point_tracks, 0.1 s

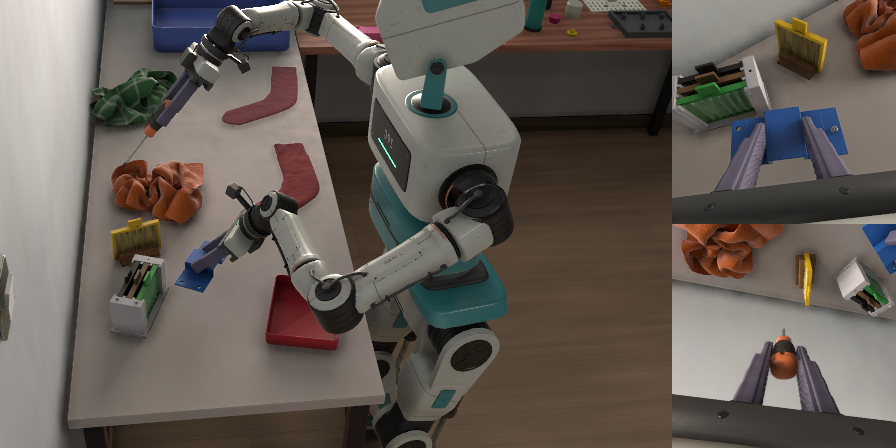R -384 -240 1928, -64 73 24, 31 53 -79, 31. L -291 75 1915, -68 41 61, 31 -59 74, 48. Base. Camera 1403, 7 -77 -64
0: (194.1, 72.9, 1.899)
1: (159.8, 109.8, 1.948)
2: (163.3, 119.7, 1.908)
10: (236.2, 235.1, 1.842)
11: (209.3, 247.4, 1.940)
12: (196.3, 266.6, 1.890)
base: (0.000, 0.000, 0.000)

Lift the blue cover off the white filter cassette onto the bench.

0: (194.3, 72.7, 1.899)
1: (160.9, 112.6, 1.935)
2: (162.3, 116.5, 1.920)
10: (236.4, 246.8, 1.864)
11: (209.1, 259.3, 1.959)
12: (197.5, 276.7, 1.914)
